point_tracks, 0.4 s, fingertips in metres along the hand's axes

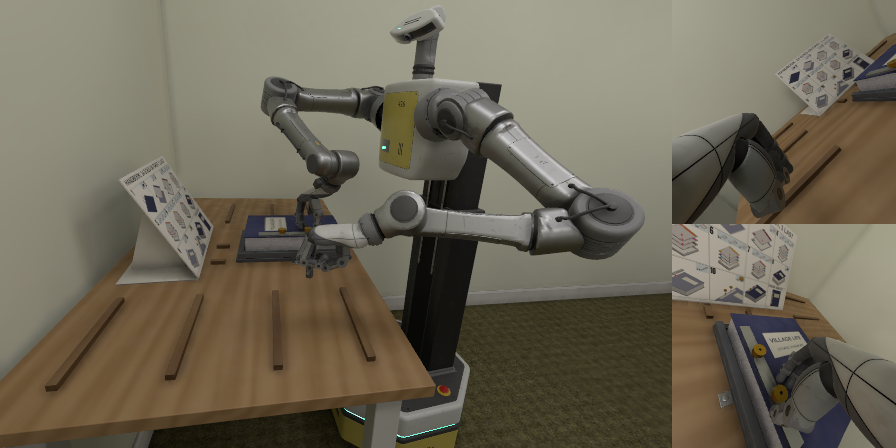R -84 9 1025, -5 95 31, -73 -24 63, 32, tips 15 26 134, 25 75 135, 7 75 136, -11 44 71. L -52 103 695, -43 85 30, 90 42 8, 0, tips 22 -47 87, 19 -52 134, 6 -47 80, -11 -43 72. Base. Camera 1180, 6 -95 -31
0: (308.8, 187.8, 0.989)
1: (313.7, 228.2, 1.009)
2: (302.1, 223.9, 1.042)
3 thumb: (0.015, 0.026, 0.134)
4 index: (0.025, 0.075, 0.135)
5 middle: (0.007, 0.075, 0.136)
6 ring: (-0.011, 0.044, 0.071)
10: (334.6, 223.5, 0.659)
11: (314.5, 274.3, 0.696)
12: (305.8, 270.4, 0.694)
13 thumb: (0.022, -0.047, 0.087)
14 index: (0.019, -0.052, 0.134)
15 middle: (0.006, -0.047, 0.080)
16 ring: (-0.011, -0.043, 0.072)
base: (0.000, 0.000, 0.000)

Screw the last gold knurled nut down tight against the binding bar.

0: (308.4, 187.4, 0.988)
1: (315.8, 225.6, 1.029)
2: (298.8, 225.6, 1.021)
3 thumb: (0.014, 0.026, 0.134)
5 middle: (0.007, 0.075, 0.135)
10: (334.5, 223.4, 0.659)
11: (314.4, 274.3, 0.696)
12: (305.8, 270.3, 0.694)
13 thumb: (0.022, -0.048, 0.086)
15 middle: (0.006, -0.046, 0.081)
16 ring: (-0.011, -0.043, 0.071)
